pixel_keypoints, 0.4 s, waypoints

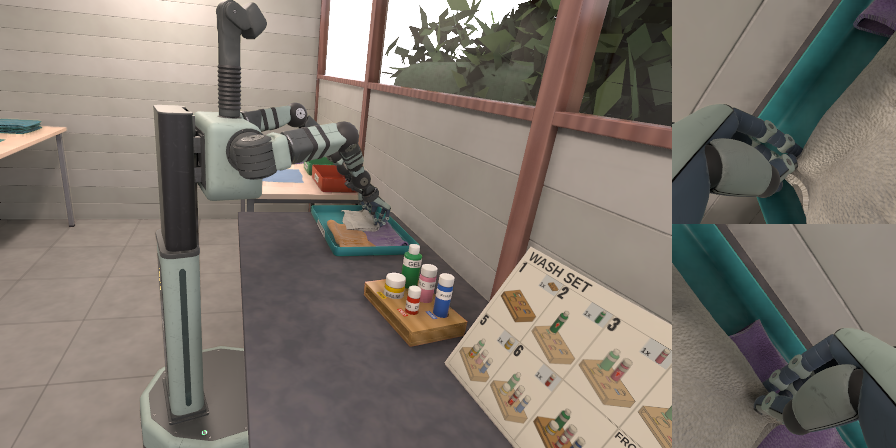R 163 -5 1605, -8 93 35, 95 -4 32, 0, tips 15 28 104, 18 42 105, 3 41 105, -11 38 102. L 120 -63 1786, -9 94 34, -99 -3 -17, 0, tips 13 -47 99, 20 -54 107, 1 -49 105, -10 -43 102. Base. Camera 578, 8 -94 -34

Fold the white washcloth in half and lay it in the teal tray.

R546453503541498503544497501t505542474i495474484m502489493r500500500 L531437502526477502530478502t505476482i496530486m503511494r500499500 B499501500
